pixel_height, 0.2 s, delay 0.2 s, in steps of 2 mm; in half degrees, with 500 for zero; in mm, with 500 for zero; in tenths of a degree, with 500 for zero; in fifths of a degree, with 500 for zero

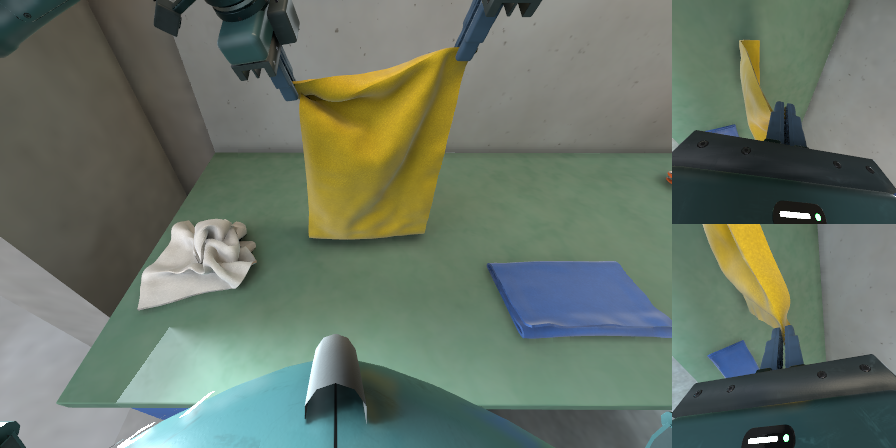R 174 80 415, 0 89 45, 1 -45 89, 5. L -68 133 414, 23 86 45, 8 -48 87, 3. Base. Head 0 45. Camera 1285, 0 71 71, 100 0 0

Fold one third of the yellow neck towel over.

R465081586493500500501 L289119561493501500497 E500500
